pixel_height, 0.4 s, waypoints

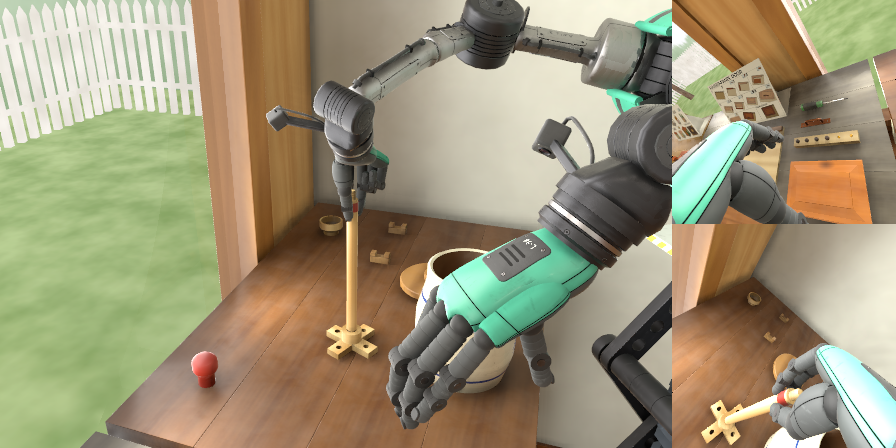R 21 386 877, 0 100 1, 26 -1 97, 8, tips 15 35 124, 23 57 124, 5 59 125, -10 43 56, -22 41 51. L 107 313 371, 0 100 0, 98 0 18, 96, tips 15 12 123, 21 -106 124, 4 -106 125, -13 -107 122, -28 -104 102. Base. Camera 652, 0 42 91, 100 1 0

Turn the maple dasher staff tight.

R350210264500527500492t499520492i499492497m501488495r500499500l501499501 L473381339 B500500501
